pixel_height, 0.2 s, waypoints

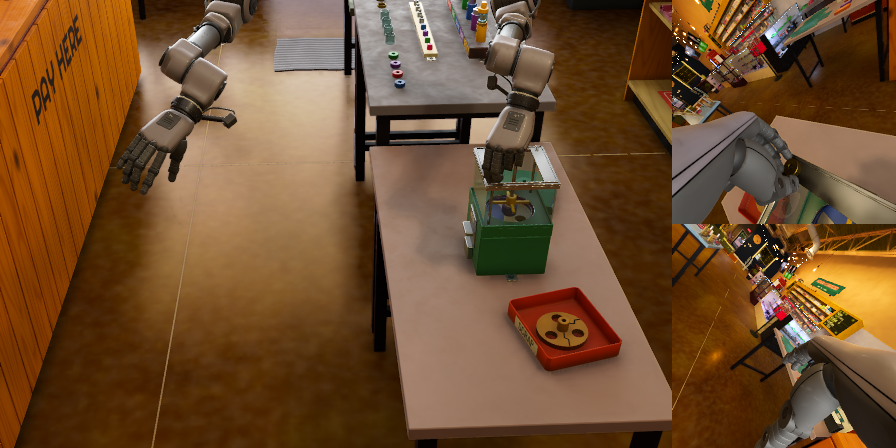R -357 895 1399, -35 90 -24, -35 -37 -86, 96, tips 15 -12 123, 26 105 124, 5 106 125, -16 106 122, -40 102 103. L 320 923 1464, 1 100 0, 52 0 85, 16, tips 16 -30 124, 22 -67 126, 5 -54 122, -12 -42 56, -28 -39 51. Base. Camera 1179, 0 58 81, 100 1 0

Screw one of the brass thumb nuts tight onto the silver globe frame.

R155180285500500500500t500500500 L492172256501486502517t500507500i501494500m500483503r500501504l500501503 B500500500
